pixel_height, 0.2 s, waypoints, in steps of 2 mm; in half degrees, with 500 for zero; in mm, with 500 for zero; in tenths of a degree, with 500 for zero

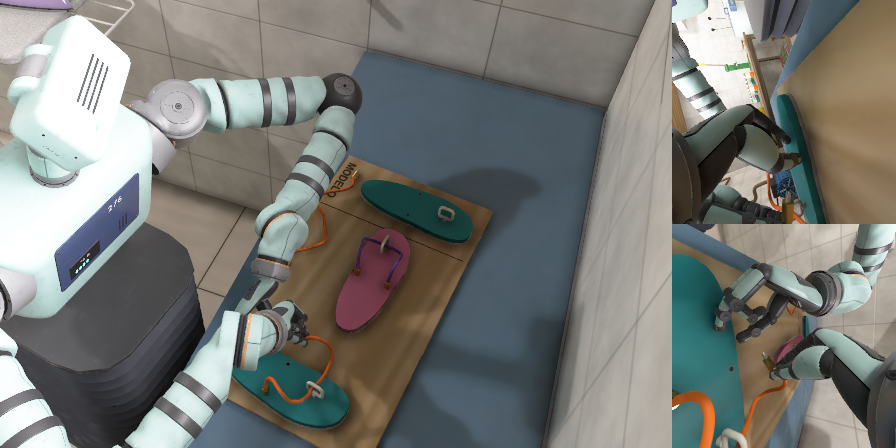R -27 998 563, 50 87 -2, 6 -1 100, 0, tips 14 35 106, 13 50 106, 5 37 57. L -93 1038 569, 37 64 -68, 88 0 47, 9, tips 13 -24 104, 13 -54 106, 5 -36 63. Base. Camera 1874, 2 78 63, 100 -3 0

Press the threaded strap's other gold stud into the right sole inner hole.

R298340437494472484500t499514496i502488496m500500500 L264346418501499501499t500500500i499500500m500500500
